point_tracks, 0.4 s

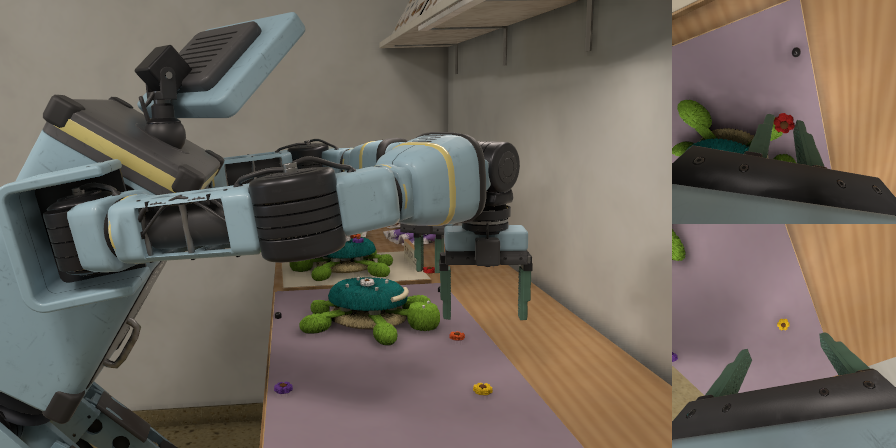R 215 124 895, 4 98 19, 99 -1 -14, 96. L 196 88 1300, 3 98 19, 90 5 -43, 29. Base. Camera 440, -3 -98 -19
0: (484.1, 227.7, 0.872)
1: (442.9, 308.8, 0.903)
2: (524.8, 309.4, 0.887)
10: (428.0, 208.6, 1.278)
11: (439.5, 265.9, 1.290)
12: (417.1, 264.0, 1.311)
base: (0.000, 0.000, 0.000)

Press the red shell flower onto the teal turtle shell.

0: (484.0, 227.9, 0.872)
1: (442.8, 308.9, 0.903)
2: (524.8, 309.6, 0.887)
10: (402.6, 194.5, 1.227)
11: (406.2, 254.2, 1.242)
12: (399.7, 252.4, 1.258)
